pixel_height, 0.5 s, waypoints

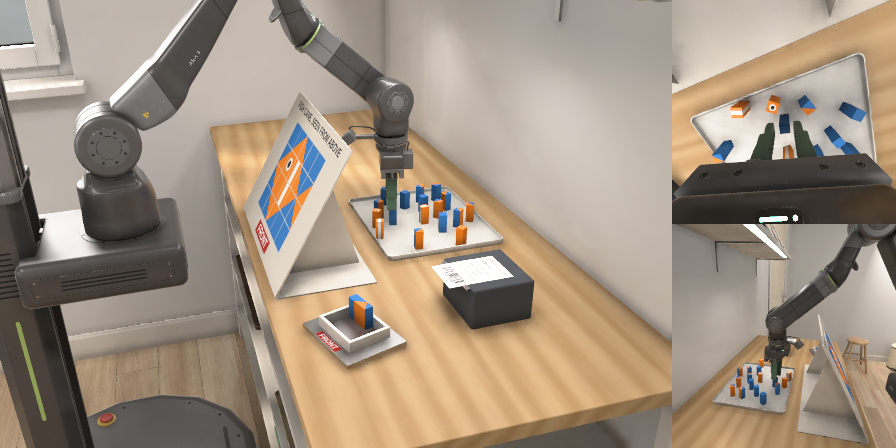R 98 592 1346, 0 100 0, 2 0 100, 26. Base. Camera 650, -1 43 90, 100 3 0

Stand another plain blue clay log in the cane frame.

R390202053500500500487 B500500500
